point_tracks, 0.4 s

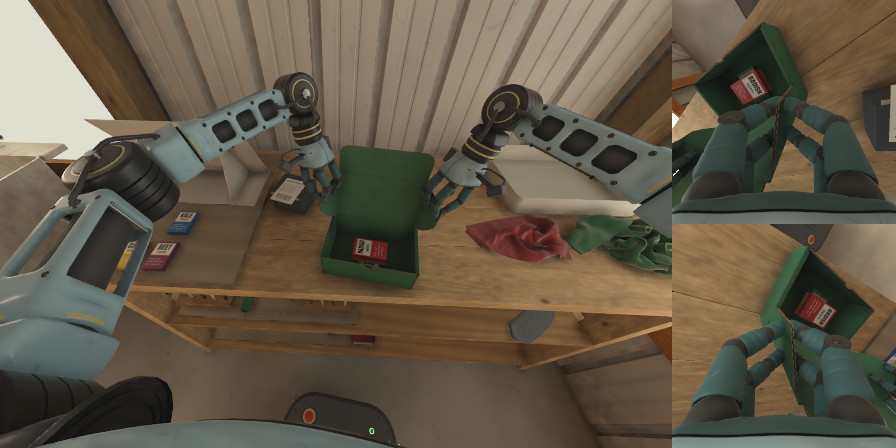R 228 -39 520, -28 68 67, -90 4 -42, 0, tips 19 -4 130, 19 8 131, -19 8 131, -19 -5 130. L -24 -76 554, 24 76 61, -71 -29 64, 0, tips 19 6 129, 19 -7 131, -19 -6 131, -19 6 130. Base. Head 10 48. Camera 1397, 0 -67 -75
0: (468.8, 161.4, 0.439)
1: (436.5, 206.3, 0.524)
2: (430.3, 206.4, 0.515)
3: (0.019, -0.004, 0.130)
4: (0.019, 0.008, 0.131)
5: (-0.019, 0.008, 0.131)
6: (-0.019, -0.005, 0.130)
10: (310.5, 145.2, 0.482)
11: (322.5, 191.5, 0.561)
12: (328.0, 193.1, 0.548)
13: (0.019, 0.006, 0.129)
14: (0.019, -0.007, 0.131)
15: (-0.019, -0.006, 0.131)
16: (-0.019, 0.006, 0.130)
base: (0.000, 0.000, 0.000)
head: (0.175, 0.837)

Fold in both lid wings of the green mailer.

0: (465.2, 173.7, 0.422)
1: (427.3, 210.9, 0.519)
2: (419.9, 207.5, 0.516)
3: (0.019, 0.019, 0.115)
4: (0.019, -0.029, 0.103)
5: (-0.019, -0.030, 0.102)
6: (-0.019, 0.027, 0.104)
10: (310.5, 157.0, 0.463)
11: (329.2, 197.9, 0.550)
12: (336.6, 196.6, 0.542)
13: (0.019, -0.017, 0.115)
14: (0.019, 0.028, 0.103)
15: (-0.019, 0.029, 0.103)
16: (-0.019, -0.027, 0.104)
